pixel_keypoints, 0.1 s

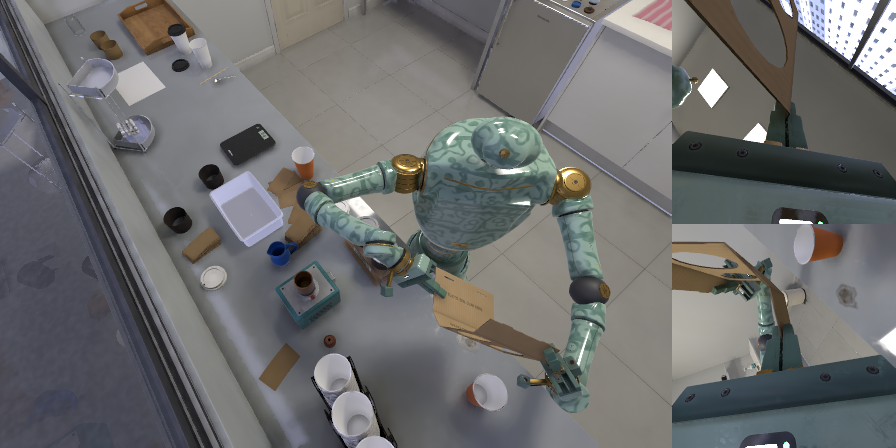R 267 178 882, 77 61 18, -47 36 81, 1. L 469 281 759, -54 -68 -50, 3 58 -81, 1. Base. Camera 1199, -5 -49 -87

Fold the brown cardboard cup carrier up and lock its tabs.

R564562504599604507596604501 L717721501703678524698672518
